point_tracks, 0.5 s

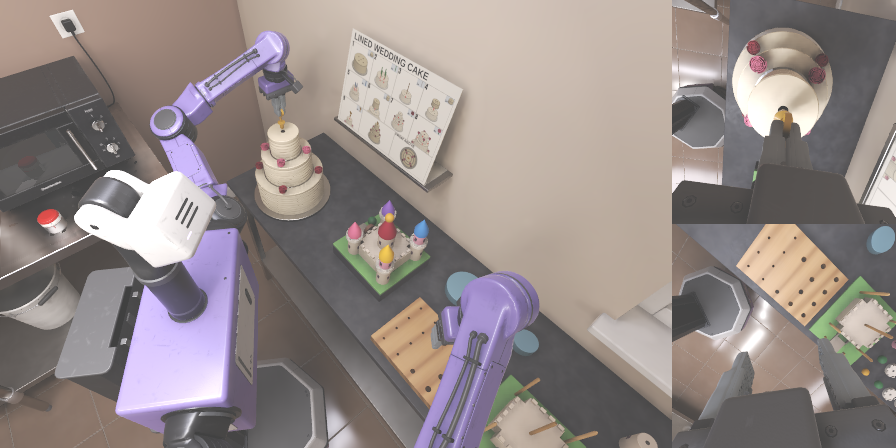R 218 208 661, 2 50 87, 100 0 -3, 67. L -178 -357 1156, -4 54 84, 80 -49 35, 5. Base. Camera 1073, -2 -61 -79
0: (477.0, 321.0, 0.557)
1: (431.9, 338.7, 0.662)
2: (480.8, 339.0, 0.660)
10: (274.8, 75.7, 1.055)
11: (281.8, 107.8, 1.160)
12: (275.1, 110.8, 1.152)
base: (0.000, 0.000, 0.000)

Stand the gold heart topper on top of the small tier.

0: (476.9, 320.9, 0.557)
1: (431.8, 338.6, 0.662)
2: (480.7, 338.9, 0.660)
10: (276.5, 84.8, 1.080)
11: (282.9, 116.1, 1.184)
12: (277.6, 118.5, 1.177)
